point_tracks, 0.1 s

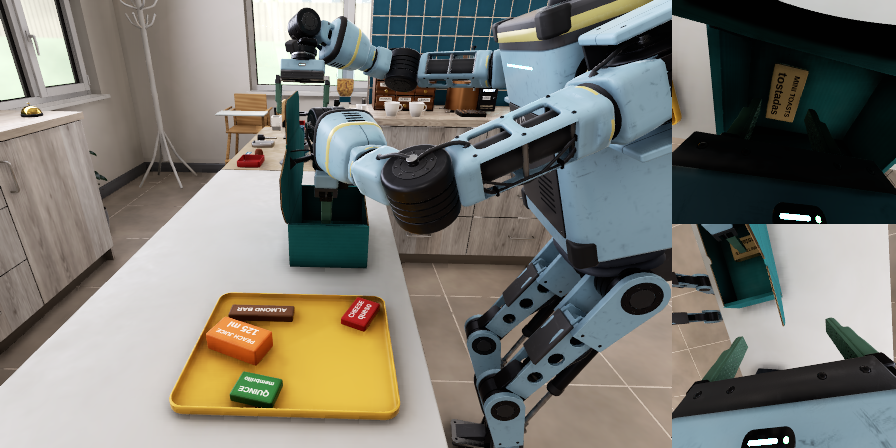R -89 -302 1009, -4 99 12, -100 -4 2, 110. L -20 -10 856, -2 90 43, 3 -43 90, 62. Base. Camera 430, 1 -91 -42
0: (302.3, 60.9, 0.995)
1: (325.8, 109.2, 1.007)
2: (276.6, 107.6, 1.010)
10: (326.6, 166.5, 0.804)
11: (326.7, 211.0, 0.893)
12: (324.9, 226.4, 0.819)
base: (0.000, 0.000, 0.000)

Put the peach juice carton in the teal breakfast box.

10: (329.0, 149.9, 0.766)
11: (330.2, 198.2, 0.855)
12: (326.9, 213.0, 0.781)
